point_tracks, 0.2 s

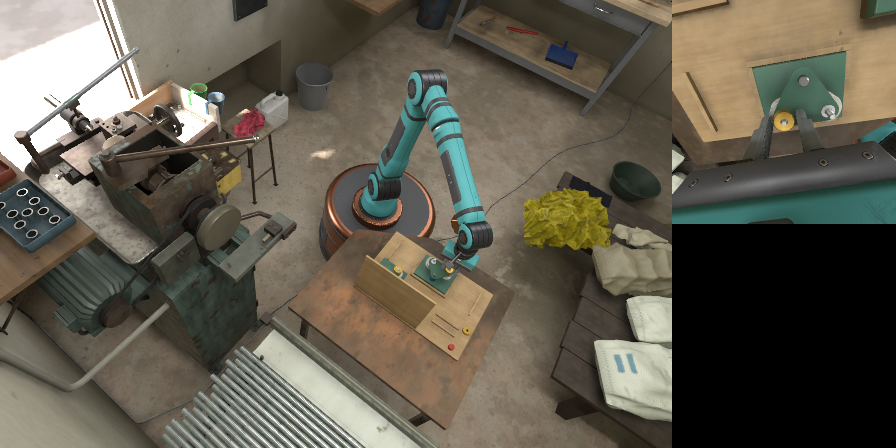R 403 160 1421, -13 55 82, -84 -50 21, 33. Base. Camera 2077, 13 -56 -82
0: (461.9, 251.4, 1.322)
1: (455.5, 272.1, 1.415)
2: (442.1, 264.2, 1.426)
base: (0.000, 0.000, 0.000)

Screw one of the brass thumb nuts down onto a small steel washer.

0: (461.7, 251.4, 1.322)
1: (451.2, 269.7, 1.419)
2: (446.2, 266.7, 1.423)
